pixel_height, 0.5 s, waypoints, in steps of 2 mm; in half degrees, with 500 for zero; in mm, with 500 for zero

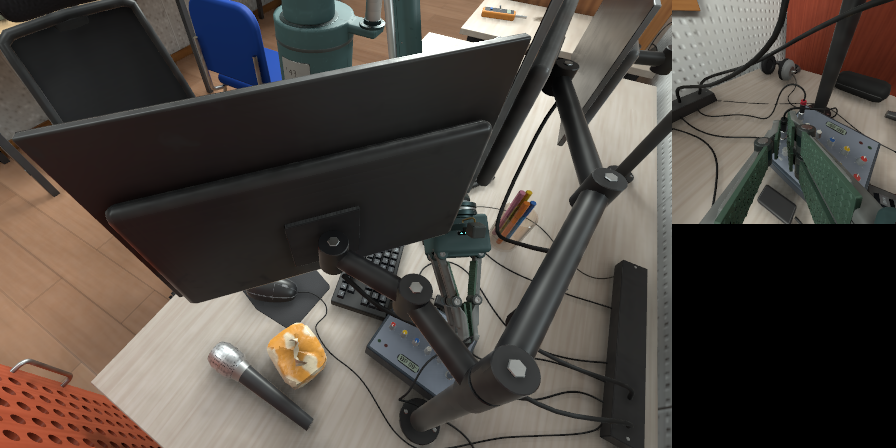R 242 595 206, 5 45 -89, -100 -2 -6, 10. Camera 1424, 0 80 60, 100 0 0

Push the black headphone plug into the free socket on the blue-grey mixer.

R463328410501500500490
